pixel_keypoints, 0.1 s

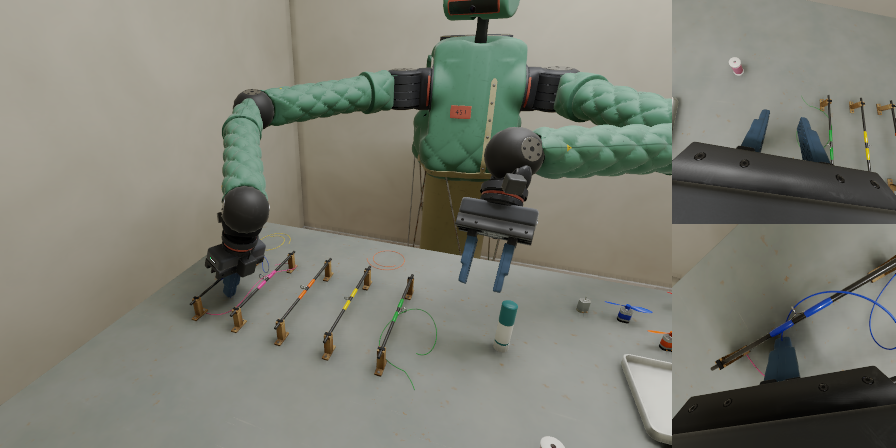R -228 141 821, -29 80 52, 64 -24 73, 0. L 224 86 591, -30 95 -12, -86 -21 47, 40. Camera 1304, -2 -90 -44

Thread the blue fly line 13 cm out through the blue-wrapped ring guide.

R401535487390602490398597490 L662473500
